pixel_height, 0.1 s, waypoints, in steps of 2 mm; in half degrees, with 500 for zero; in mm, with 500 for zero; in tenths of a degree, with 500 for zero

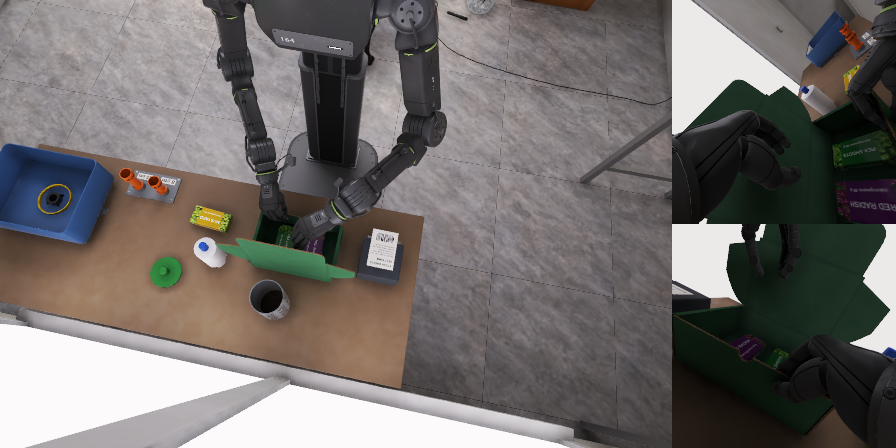R -147 1104 410, 34 90 -28, -16 -24 -96, 1, tips 13 31 105, 18 46 105, 3 43 106, -11 42 103, -23 44 92. L -74 988 305, -23 93 -27, 91 31 28, 26, tips 13 -20 104, 17 -59 105, 3 -58 105, -11 -60 102, -23 -61 92. Base. Camera 1935, 1 94 33, 100 -1 0

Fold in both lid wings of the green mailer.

R284214415500499501499t501506497i500496498m500497498r500496500l500496500 L299233497506479514499t500500500i500501500m500500500l500501500 B500500500
